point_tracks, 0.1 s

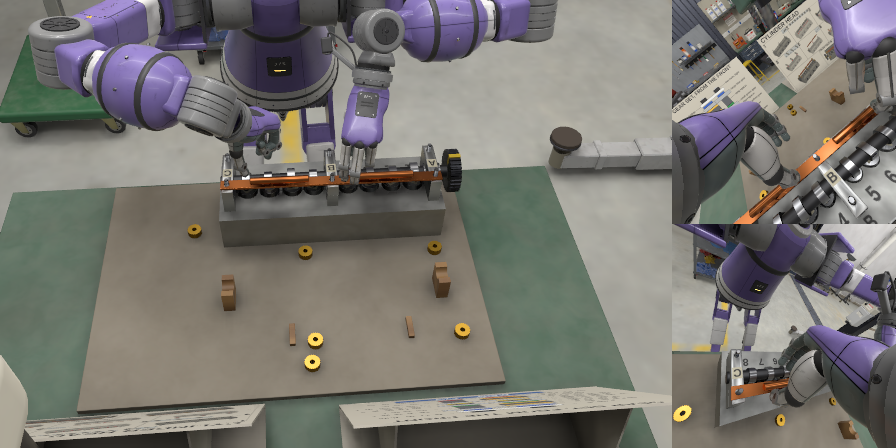R -140 -109 1152, -2 65 76, 52 -64 56, 39, tips 15 20 125, 23 74 125, 6 74 125, -10 40 66. L 27 -103 1152, -6 64 76, 12 -75 65, 47, tips 15 -13 125, 24 -75 126, 6 -75 125, -10 -40 66. Base. Camera 1001, 1 -65 -76
0: (247.2, 103.5, 1.061)
1: (242.5, 169.4, 1.135)
2: (263.2, 148.9, 1.168)
3: (0.015, 0.020, 0.125)
4: (0.023, 0.074, 0.125)
5: (0.006, 0.074, 0.125)
6: (-0.010, 0.040, 0.066)
10: (357.0, 108.2, 1.061)
11: (353.0, 149.3, 1.174)
12: (348.7, 176.7, 1.131)
13: (0.015, -0.013, 0.125)
14: (0.024, -0.075, 0.126)
15: (0.006, -0.075, 0.125)
16: (-0.010, -0.040, 0.066)
base: (0.000, 0.000, 0.000)

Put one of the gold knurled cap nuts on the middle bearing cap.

0: (238.6, 105.0, 1.061)
1: (234.2, 168.6, 1.138)
2: (256.9, 151.9, 1.165)
3: (0.016, 0.026, 0.124)
4: (0.023, 0.071, 0.125)
5: (0.006, 0.070, 0.125)
10: (353.2, 112.4, 1.058)
11: (350.7, 154.8, 1.168)
12: (341.5, 177.5, 1.132)
13: (0.015, -0.018, 0.125)
14: (0.024, -0.072, 0.126)
15: (0.006, -0.073, 0.126)
16: (-0.010, -0.040, 0.065)
